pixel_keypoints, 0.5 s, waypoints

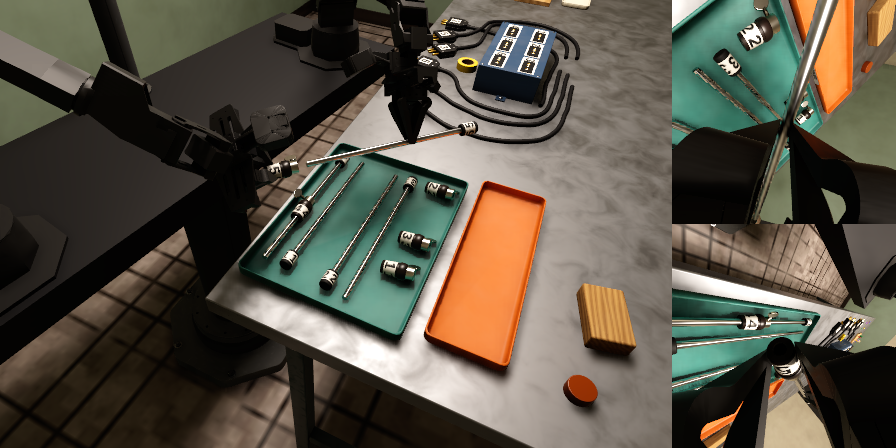R -104 -84 723, 44 8 89, -26 -94 21, 22. L 125 -148 773, 3 99 14, 23 13 -96, 9. Camera 587, 2 -70 -72

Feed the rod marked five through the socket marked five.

R388395501439433503434406500 L570262501574370507569370495
